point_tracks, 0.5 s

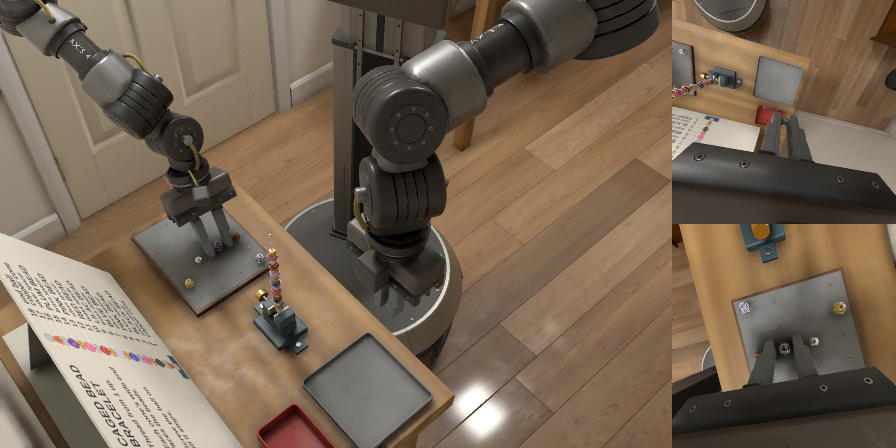R -202 33 1281, 25 82 51, -79 48 -38, 25. L 65 94 911, 0 63 78, 67 58 -46, 11. Base. Camera 1045, 0 -63 -78
0: (192.1, 182.5, 1.220)
1: (227.7, 236.0, 1.289)
2: (205.3, 248.9, 1.272)
10: (395.1, 239.9, 0.817)
11: (397.7, 308.0, 0.904)
12: (380.0, 292.3, 0.918)
base: (0.000, 0.000, 0.000)

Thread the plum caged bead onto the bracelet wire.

0: (192.1, 182.7, 1.220)
1: (223.8, 238.5, 1.286)
2: (209.3, 246.7, 1.275)
10: (395.4, 240.0, 0.817)
11: (395.0, 305.5, 0.906)
12: (383.1, 294.9, 0.916)
